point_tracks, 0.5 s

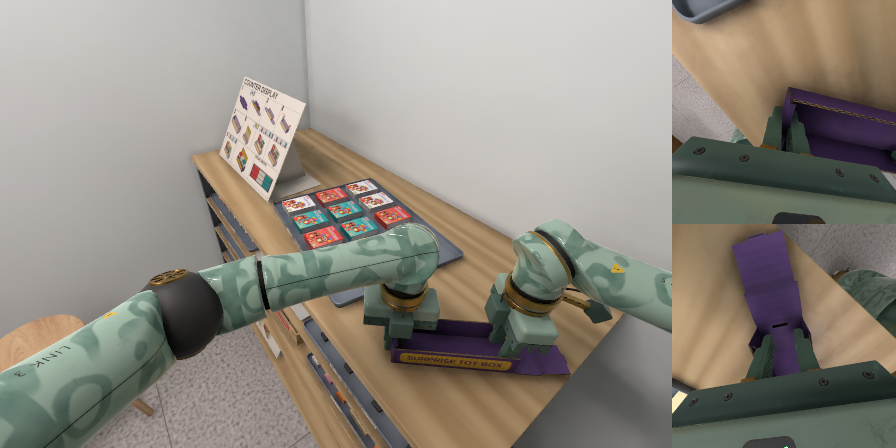R 276 207 529, 0 80 60, -10 59 -80, 28. L 100 206 551, 0 80 59, 99 6 -8, 8. Base. Head 7 36. Camera 513, 0 -80 -60
0: (525.7, 299.2, 0.458)
1: (495.5, 333.8, 0.548)
2: (504.5, 359.7, 0.510)
10: (400.6, 295.1, 0.480)
11: (400.5, 341.8, 0.550)
12: (384.4, 340.4, 0.553)
base: (0.000, 0.000, 0.000)
head: (0.121, 0.637)

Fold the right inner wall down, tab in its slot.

0: (563.1, 284.1, 0.433)
1: (521.1, 314.1, 0.538)
2: (541.5, 360.0, 0.472)
10: (400.4, 295.4, 0.481)
11: (400.0, 342.1, 0.551)
12: (384.1, 340.7, 0.553)
